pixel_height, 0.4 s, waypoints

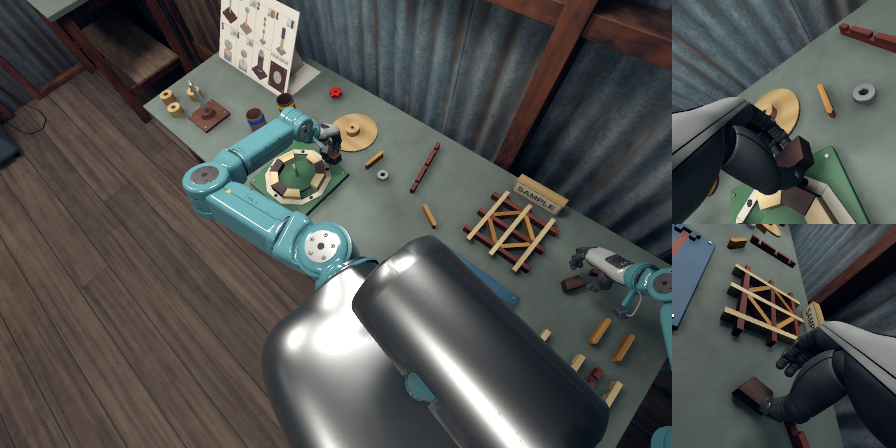R 500 893 285, 0 100 0, -29 0 96, 40, tips 15 19 124, 21 74 126, 4 74 125. L -115 866 683, -1 99 -12, -50 -11 -86, 23, tips 15 -27 124, 20 -65 125, 4 -65 125. Base. Camera 967, -10 88 46, 99 12 0

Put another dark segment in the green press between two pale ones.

R583275073500500500501t500500500i500500500m500501501 L304147087499466505485t501483495i500511497m500507498 B500500500
